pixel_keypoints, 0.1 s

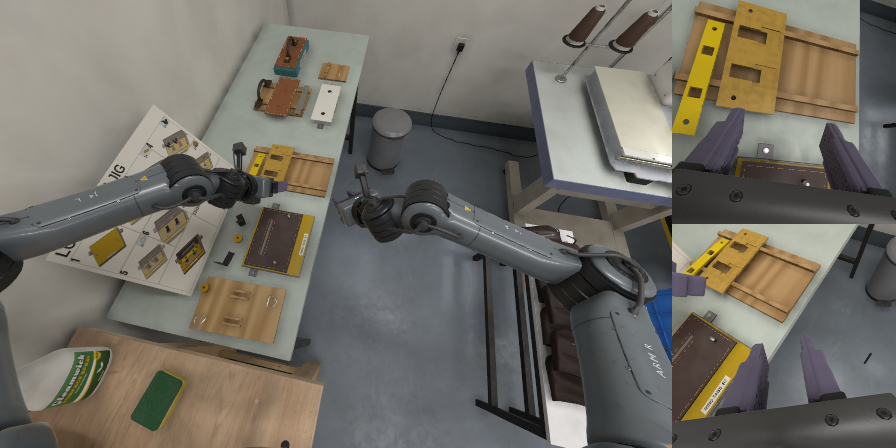R 21 -66 667, -34 -28 90, 88 -44 20, 34. L -191 -117 734, 23 -20 95, 97 16 -20, 76. Base. Camera 1550, 0 -41 -91

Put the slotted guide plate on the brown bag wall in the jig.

R527476499498468499516455499 L414421549451421543417413537 B500500500
